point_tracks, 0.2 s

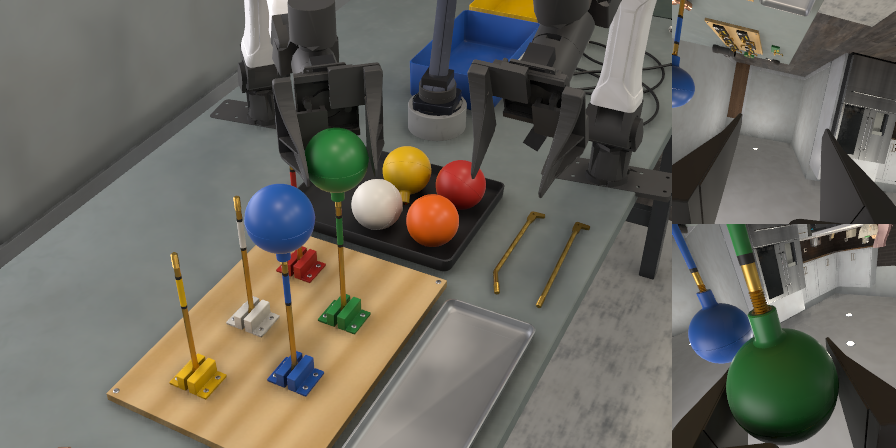R 5 -58 1049, 17 58 -80, 98 -14 10, 75. L 189 -51 1011, -44 81 -37, 86 28 -42, 75. Camera 842, -4 -80 -60
0: (323.3, 120.0, 1.145)
1: (298.2, 177.2, 1.044)
2: (380.8, 166.0, 1.054)
10: (547.9, 92.8, 1.056)
11: (550.2, 188.0, 0.992)
12: (468.2, 165.3, 1.031)

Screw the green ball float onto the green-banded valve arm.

0: (318.9, 111.3, 1.163)
1: (294.7, 166.8, 1.062)
2: (375.6, 155.7, 1.072)
10: (547.9, 92.9, 1.056)
11: (550.1, 188.1, 0.992)
12: (468.3, 165.4, 1.031)
